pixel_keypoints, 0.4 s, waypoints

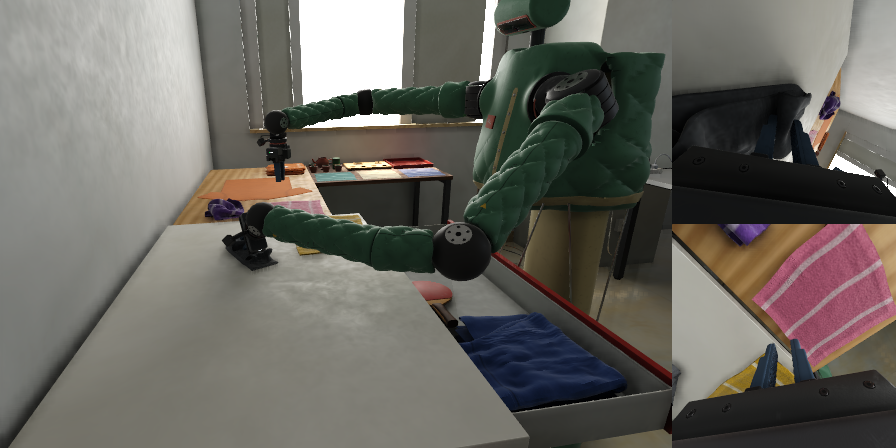R -215 -177 1559, 2 95 32, 32 -31 89, 20. L -273 55 1223, -41 33 85, -31 -93 21, 20. Base. Camera 1285, -2 -95 -32

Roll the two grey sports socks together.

R442383499441432500446428500 L422508483410518484413537484 B500499500
